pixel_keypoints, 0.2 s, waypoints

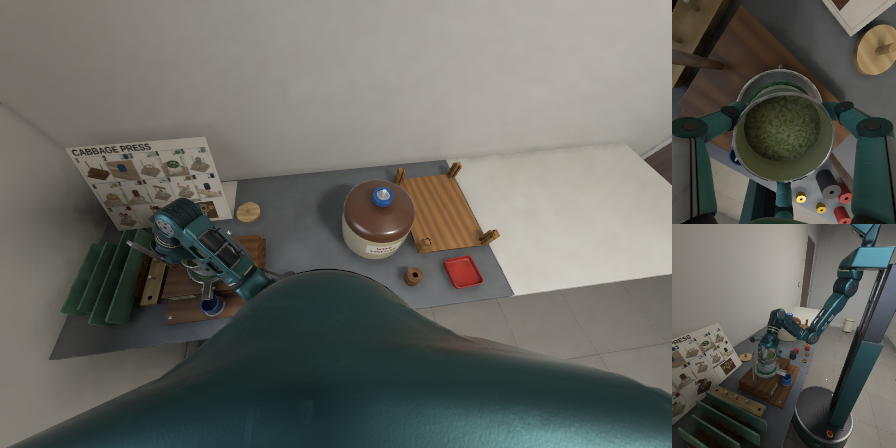R -394 89 660, -5 36 93, 95 -27 15, 94, tips 0 -56 152, 48 28 153, -47 27 153. Base. Camera 749, 0 -50 -87

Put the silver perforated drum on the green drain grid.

R341526500349551502383536498t500522497i469484493m531485493 B500500500
